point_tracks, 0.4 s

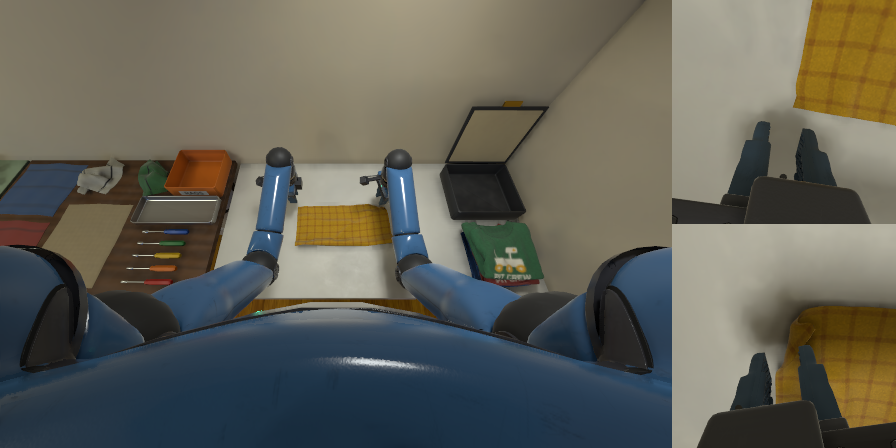R 175 -100 865, -3 36 93, 26 90 -34, 26. L -164 -106 868, 1 37 93, -2 93 -37, 25. Base. Head 0 63. Camera 796, 0 -46 -89
0: (388.2, 180.3, 0.754)
1: (378.4, 192.0, 0.873)
2: (382.3, 202.3, 0.857)
10: (286.2, 178.6, 0.757)
11: (292.3, 200.8, 0.860)
12: (293.2, 190.6, 0.877)
base: (0.000, 0.000, 0.000)
head: (0.003, 1.098)

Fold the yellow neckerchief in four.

0: (386.7, 177.4, 0.748)
1: (375.6, 190.0, 0.867)
2: (382.1, 199.4, 0.853)
10: (279.1, 182.3, 0.740)
11: (288.8, 203.8, 0.845)
12: (287.4, 192.7, 0.861)
